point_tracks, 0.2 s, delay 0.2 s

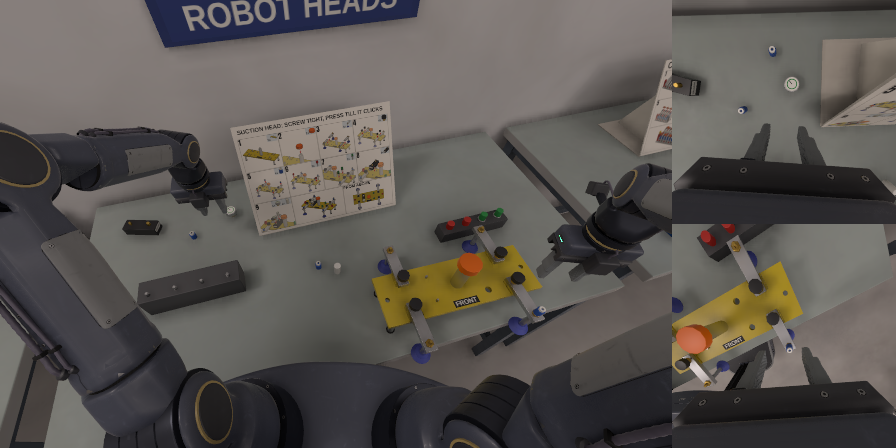R 428 93 589, 1 59 81, 99 9 -8, 50. L -314 -38 790, -2 47 88, 99 -13 9, 38. Base. Head 1 54. Camera 1596, 0 -59 -81
0: (602.0, 236.8, 0.492)
1: (539.4, 269.6, 0.591)
2: (577.7, 273.5, 0.586)
10: (195.0, 180.4, 0.684)
11: (224.5, 206.8, 0.792)
12: (201.3, 209.6, 0.787)
base: (0.000, 0.000, 0.000)
head: (0.026, 0.938)

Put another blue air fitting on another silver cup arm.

0: (602.7, 237.6, 0.491)
1: (539.8, 270.1, 0.591)
2: (578.0, 274.0, 0.586)
10: (196.4, 168.2, 0.773)
11: (221.8, 189.5, 0.887)
12: (201.1, 193.3, 0.879)
